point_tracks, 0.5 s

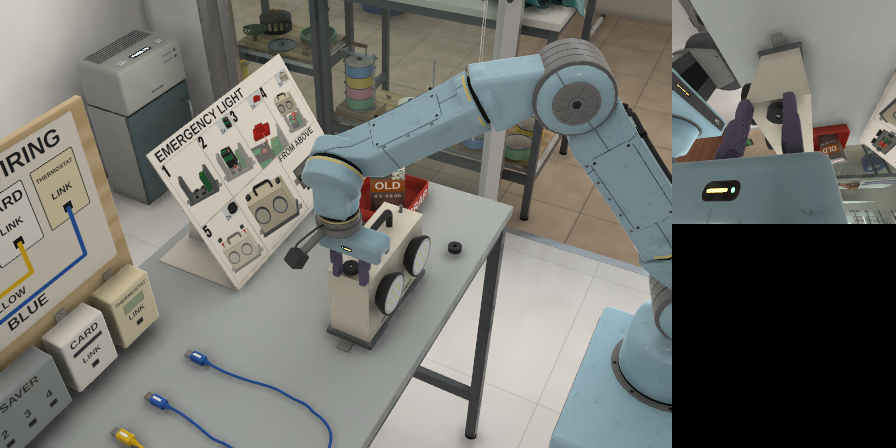R 8 71 1110, 4 78 63, -86 -29 41, 36. Camera 928, -4 -77 -64
0: (337.2, 208.1, 1.035)
1: (355.4, 273.8, 1.099)
2: (324.8, 262.6, 1.122)

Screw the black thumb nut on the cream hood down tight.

0: (340.1, 201.8, 1.048)
1: (358.1, 266.8, 1.112)
2: (328.0, 255.8, 1.135)
